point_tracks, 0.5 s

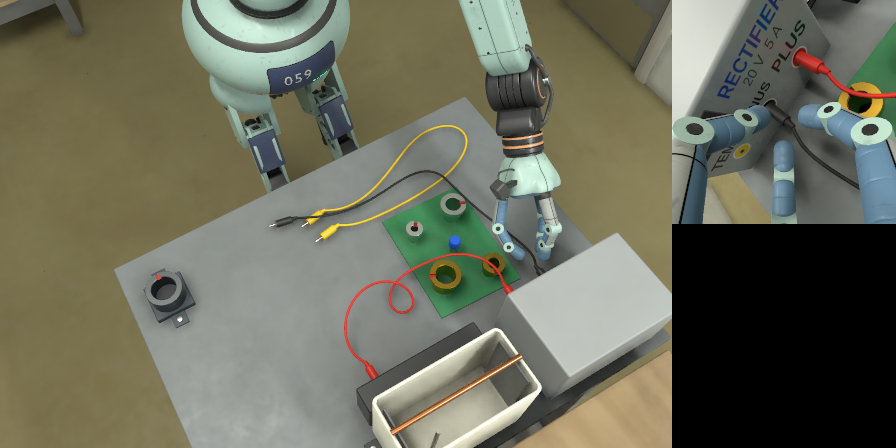R 306 38 1045, 16 96 22, -35 -15 93, 27, tips 0 -21 147, 19 11 147, -19 11 147. Base. Camera 1028, -5 -48 -87
0: (525.0, 171.6, 1.019)
1: (542.6, 250.5, 1.023)
2: (523.9, 245.0, 1.066)
3: (0.000, -0.021, 0.147)
4: (0.019, 0.011, 0.147)
5: (-0.019, 0.011, 0.147)
base: (0.000, 0.000, 0.000)

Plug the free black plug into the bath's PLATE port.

0: (484.8, 149.4, 1.020)
1: (474.4, 229.6, 1.031)
2: (468.0, 221.2, 1.076)
4: (0.018, 0.010, 0.147)
